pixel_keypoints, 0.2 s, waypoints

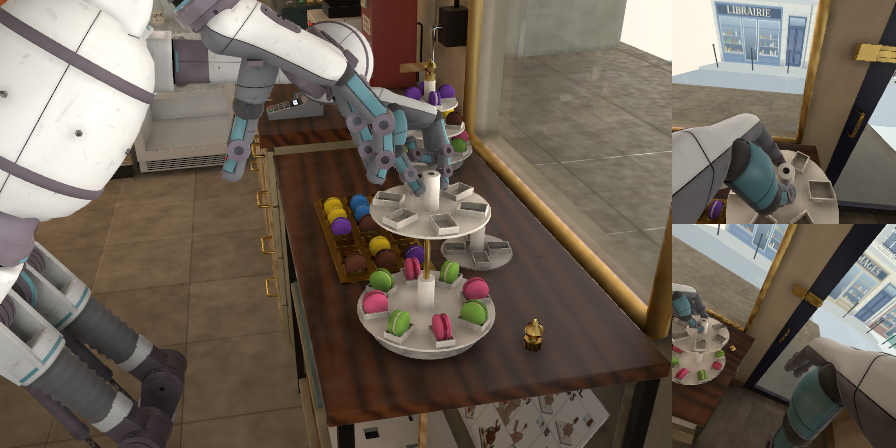R -32 -62 668, 3 88 47, 100 -4 1, 119, tips 21 -14 152, 30 130 154, 6 130 155. L 144 -67 1023, 29 95 -7, -89 25 -39, 10, tips 21 -36 153, 23 -77 155, 9 -56 78. Base. Camera 1563, -4 -88 -47

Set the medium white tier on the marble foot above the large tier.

R460228500t500500500i500500500m500500500 L569331503586441505597437501t504479494i504522493m500500500 B500500500
